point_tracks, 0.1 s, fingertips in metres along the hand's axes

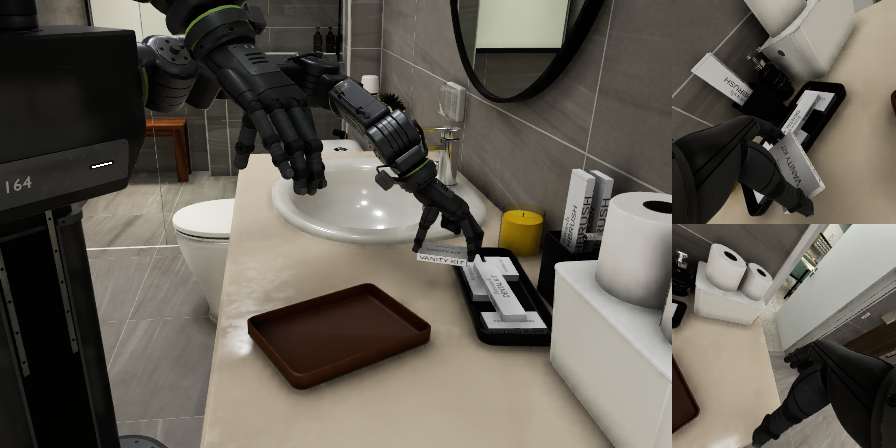R -57 -52 548, -1 92 38, 78 24 -57, 81, tips 13 -10 103, 18 89 104, 3 90 105, -11 90 102, -24 88 86. L 177 43 931, 0 92 38, -95 -12 29, 75, tips 12 6 105, 20 -82 105, 5 -82 105, -8 -34 48, -18 -34 44. Camera 1249, 1 -92 -38
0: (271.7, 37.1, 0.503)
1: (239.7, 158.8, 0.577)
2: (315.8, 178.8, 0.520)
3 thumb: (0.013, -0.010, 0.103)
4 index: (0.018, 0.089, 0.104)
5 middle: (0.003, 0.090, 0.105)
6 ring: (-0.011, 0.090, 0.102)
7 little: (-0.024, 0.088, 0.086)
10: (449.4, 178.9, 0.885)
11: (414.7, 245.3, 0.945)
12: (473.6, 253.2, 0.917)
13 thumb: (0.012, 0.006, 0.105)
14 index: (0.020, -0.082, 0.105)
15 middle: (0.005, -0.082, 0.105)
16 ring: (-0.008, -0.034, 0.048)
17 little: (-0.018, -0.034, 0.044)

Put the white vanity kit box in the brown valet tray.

0: (271.6, 37.2, 0.503)
1: (239.8, 158.9, 0.577)
2: (315.9, 178.8, 0.520)
10: (431.3, 188.0, 0.844)
11: (402.0, 254.9, 0.909)
12: (450.1, 267.3, 0.871)
13 thumb: (0.013, -0.007, 0.107)
14 index: (0.019, -0.075, 0.106)
15 middle: (0.005, -0.076, 0.105)
